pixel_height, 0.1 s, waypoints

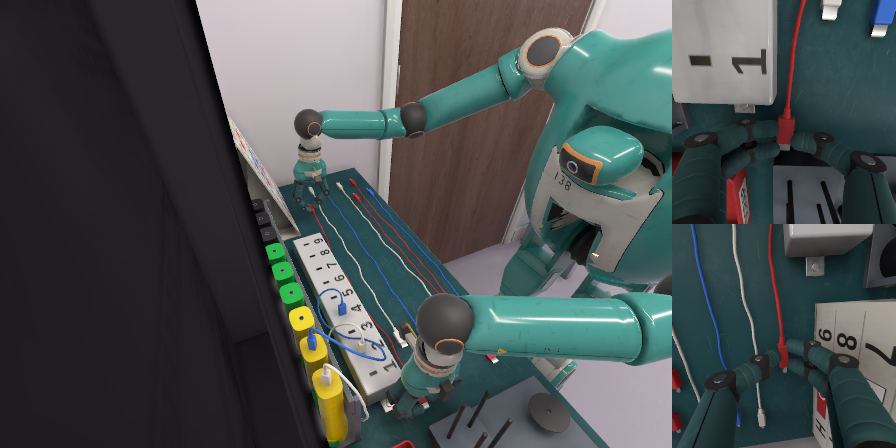R -95 581 769, -6 99 -8, -93 -9 -36, 5, tips 0 -11 144, 12 10 146, -12 10 146. L 120 610 246, -1 100 0, 93 1 36, 10, tips 0 15 129, 12 -13 131, -12 -11 130. Base. Camera 633, -3 65 76, 100 4 0

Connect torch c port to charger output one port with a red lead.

R311204095474505508495t500528483i500478489m500478489 L426390058500500500490t500491496i500507496m500507497 B499500500
